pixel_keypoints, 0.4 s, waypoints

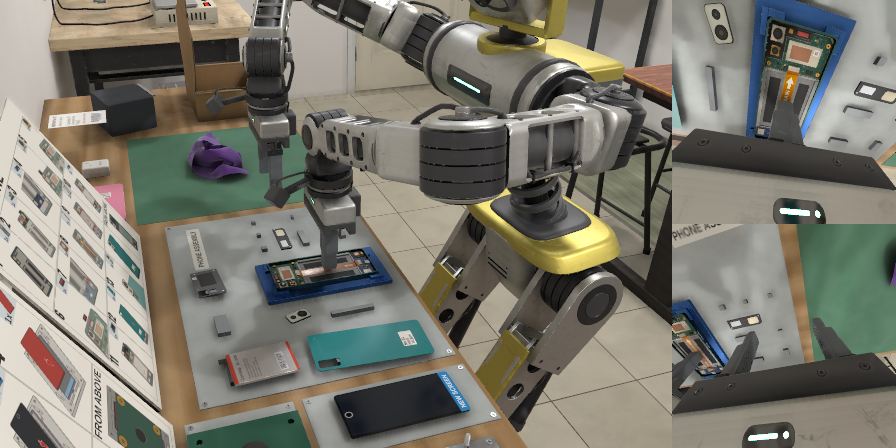R -113 -82 1175, -1 87 50, -30 -47 83, 76. L -11 55 1043, 0 87 50, -30 -48 82, 0. Base. Camera 596, 0 -87 -50

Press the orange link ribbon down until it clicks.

L492452502490549504494562500 B500500500
